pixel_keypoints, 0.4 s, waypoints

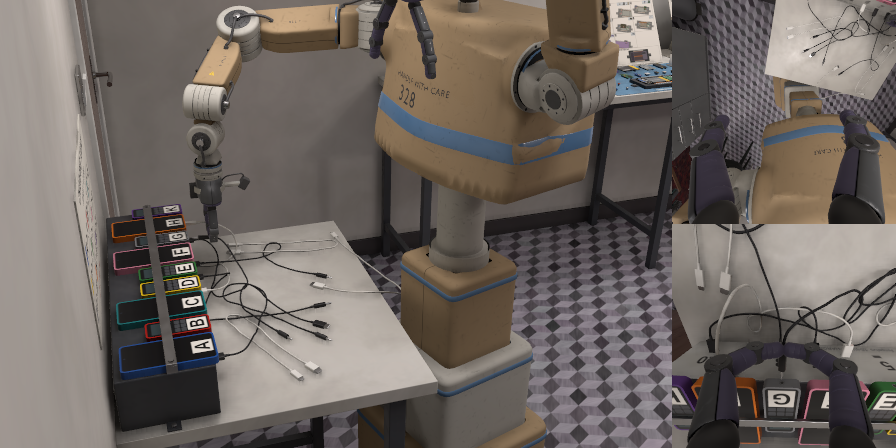R -269 32 1697, -1 90 43, 27 42 -87, 0, tips 0 -8 130, 0 6 131. L 103 -259 1227, 2 90 44, -52 -37 77, 126, tips 0 75 146, 0 -74 147. Base. Camera 870, -2 -90 -44

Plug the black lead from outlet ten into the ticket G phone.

R369446499t500508495i500487492 L565141500538240500592269500 B500500500
